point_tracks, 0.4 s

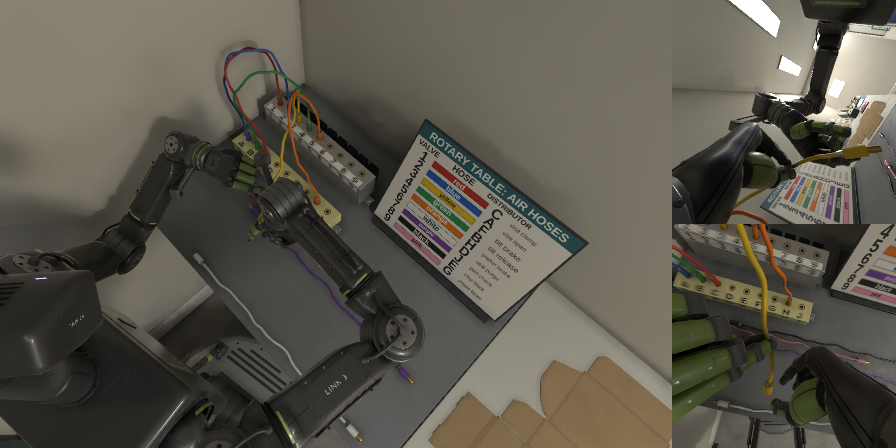R -168 23 939, -68 43 59, 63 -6 77, 11, tips 15 28 125, 15 66 126, 6 44 74, -10 40 66, -22 39 59. L -153 -71 917, 88 36 31, -26 -18 95, 0, tips 16 -38 126, 16 -54 126, 6 -45 63, -10 -43 56, -22 -42 51. Base. Camera 1034, 1 -42 -91
0: (293.2, 209.0, 0.868)
1: (253.8, 233.9, 0.927)
2: (264.6, 232.7, 0.951)
3: (0.015, 0.028, 0.125)
4: (0.015, 0.066, 0.126)
5: (0.006, 0.044, 0.074)
6: (-0.010, 0.040, 0.066)
7: (-0.022, 0.039, 0.059)
10: (210.3, 168.1, 0.881)
11: (263.7, 189.8, 0.927)
12: (264.6, 190.8, 0.908)
13: (0.016, -0.038, 0.126)
14: (0.016, -0.054, 0.126)
15: (0.006, -0.045, 0.063)
16: (-0.010, -0.043, 0.056)
17: (-0.022, -0.042, 0.051)
base: (0.000, 0.000, 0.000)

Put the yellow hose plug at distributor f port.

0: (288.2, 203.9, 0.877)
1: (249.3, 228.3, 0.936)
2: (260.2, 227.4, 0.960)
3: (0.015, 0.029, 0.125)
4: (0.016, 0.065, 0.126)
10: (210.1, 167.8, 0.881)
11: (263.5, 189.6, 0.927)
12: (264.4, 190.6, 0.908)
13: (0.017, -0.063, 0.117)
14: (0.021, -0.030, 0.117)
17: (-0.021, -0.042, 0.051)
